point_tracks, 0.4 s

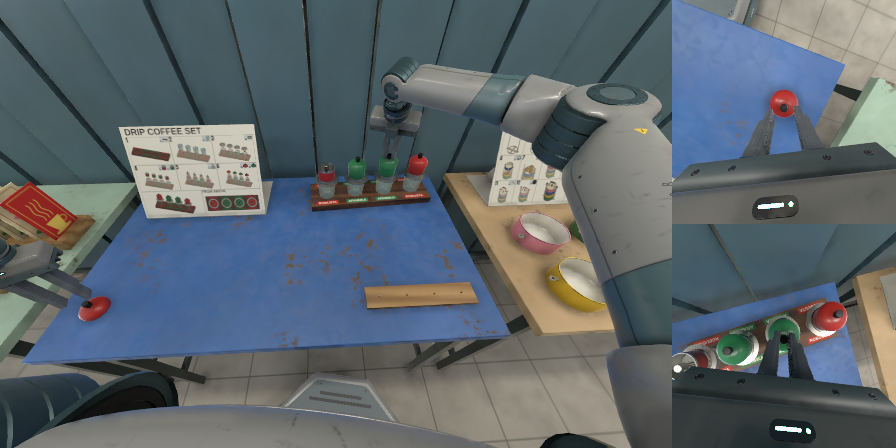R 178 -230 744, 12 36 93, 94 26 -23, 14. L -636 177 541, 0 66 75, -87 37 -33, 36. Base. Head 7 49. Camera 597, 0 -66 -75
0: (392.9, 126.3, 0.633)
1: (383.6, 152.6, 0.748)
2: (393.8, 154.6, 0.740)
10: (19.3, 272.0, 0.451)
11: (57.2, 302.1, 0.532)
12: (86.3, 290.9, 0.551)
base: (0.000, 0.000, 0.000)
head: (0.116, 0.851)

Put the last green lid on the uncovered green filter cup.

0: (394.8, 122.2, 0.655)
1: (386.1, 153.4, 0.761)
2: (391.9, 154.5, 0.756)
10: (19.4, 272.1, 0.451)
11: (57.3, 302.2, 0.532)
12: (86.4, 290.9, 0.551)
